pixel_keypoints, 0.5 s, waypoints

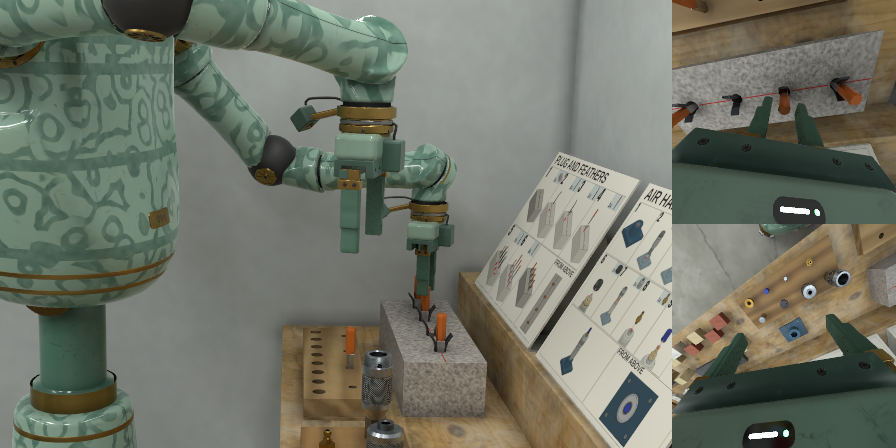R 32 11 1113, -3 98 17, 26 -16 95, 110. L 160 111 1663, -2 99 17, 34 -15 93, 33. Base. Camera 548, 3 -98 -17

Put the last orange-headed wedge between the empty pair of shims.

R529363500 L559484467561581468552591467 B500500500
